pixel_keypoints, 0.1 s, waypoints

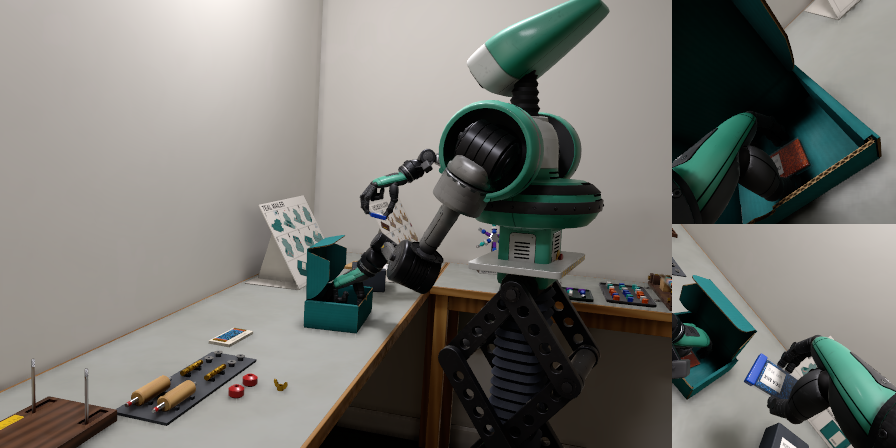R 121 -36 1889, -28 96 10, -95 -26 -16, 42, tips 16 19 124, 23 75 126, 7 75 125, -10 43 56, -22 42 51. L 25 242 1738, -5 99 12, 95 8 -29, 52, tips 15 -15 124, 23 -83 125, 6 -82 125, -10 -40 63, -21 -40 57. Base. Camera 1292, 5 -99 -14

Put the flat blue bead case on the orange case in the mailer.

R550423500547484500532478501t500511498i500495499m499495499r500500500l500500500 L510567500519632501497628500t500497500i500503501m500502500r500500497l500500498 B500500499
